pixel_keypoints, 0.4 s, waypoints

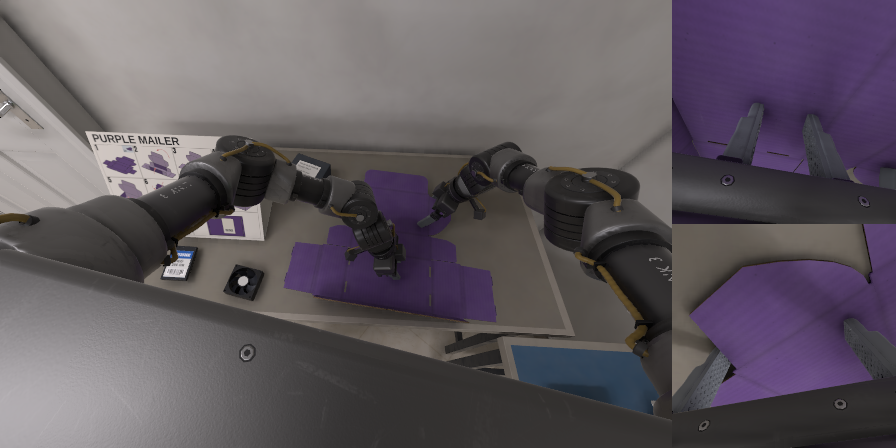R 293 -44 874, -30 34 89, -53 71 -46, 110. L 167 122 778, 42 52 75, 16 -85 50, 39. Base. Camera 1550, 0 -51 -86

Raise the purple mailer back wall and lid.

R621450473600455477585499474 L546537515558549516557582511 B500500500
